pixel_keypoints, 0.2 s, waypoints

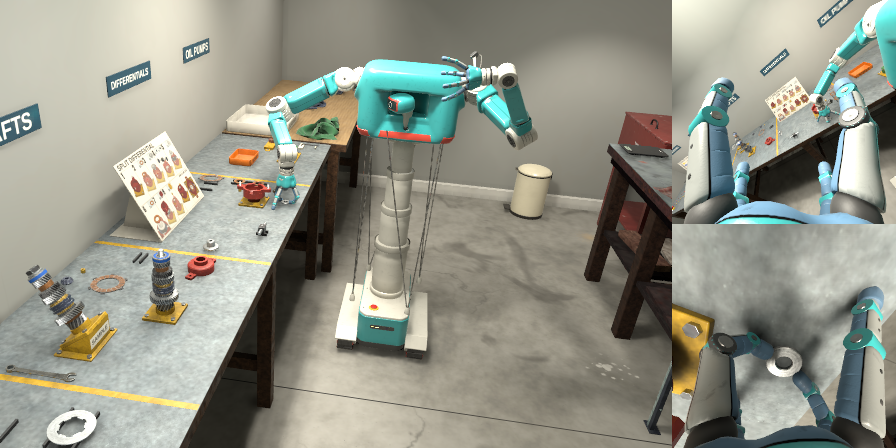R -207 -88 2371, -6 90 43, 87 26 -42, 33, tips 0 -23 111, 91 0 113, 0 23 110, -89 0 114. L 384 -510 2027, -99 2 14, 11 -53 84, 126, tips 0 73 123, 73 0 123, 0 -73 123, -73 0 123. Base. Camera 957, 6 -90 -43

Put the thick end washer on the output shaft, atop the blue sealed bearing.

R450424499445463498452467500t500504498i500500500m500494498r502500502 L641280500 B500500500
